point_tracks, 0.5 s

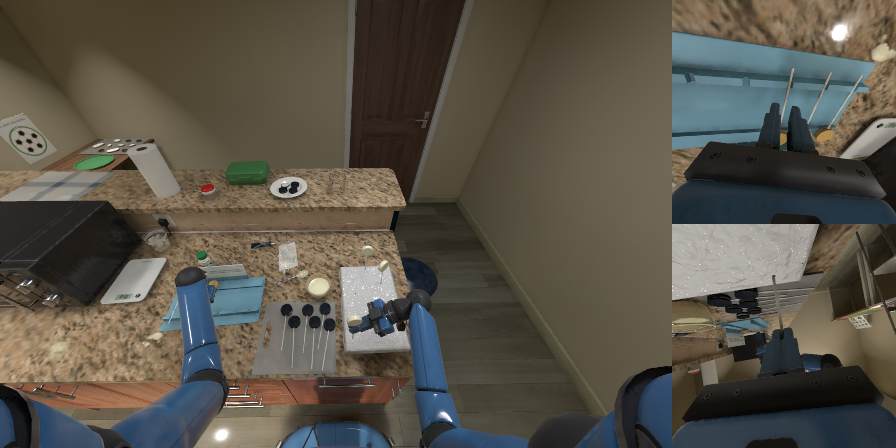R 57 336 725, -85 46 25, 16 68 -72, 3. L -496 297 845, -26 59 76, -96 -12 -24, 15. Base. Camera 1775, 0 -72 -69
0: (386.2, 313.6, 0.694)
1: (351.7, 323.4, 0.733)
2: (353.3, 330.7, 0.716)
10: (196.9, 290.3, 0.753)
11: (198.3, 301.5, 0.840)
12: (208.5, 301.8, 0.849)
base: (0.000, 0.000, 0.000)

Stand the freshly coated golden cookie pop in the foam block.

0: (386.1, 314.2, 0.695)
1: (351.6, 323.5, 0.735)
2: (353.3, 331.7, 0.716)
